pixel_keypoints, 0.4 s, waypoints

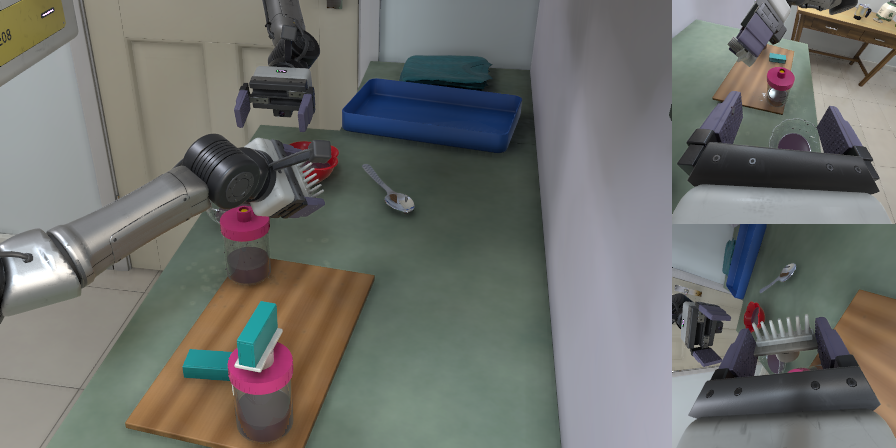R -52 -60 1084, 53 3 85, 38 88 -27, 71. L -105 -175 1221, -17 72 -67, -98 -9 16, 94. Base. Camera 690, -1 -85 -53

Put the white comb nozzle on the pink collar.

R364467514407415506446460498 L451274500 B500500500
